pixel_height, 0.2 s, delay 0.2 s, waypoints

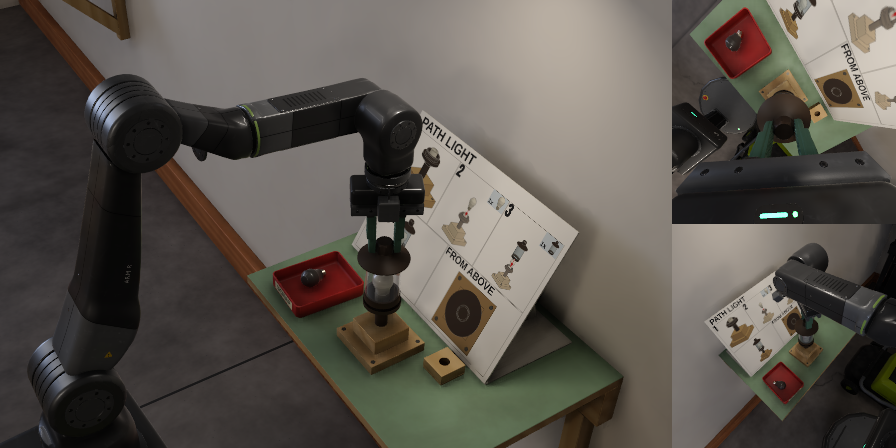R 80 942 1143, 0 100 0, 100 0 3, 29. Camera 1167, 0 62 78, 100 0 0

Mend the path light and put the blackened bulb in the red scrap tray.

R384243224500588500491
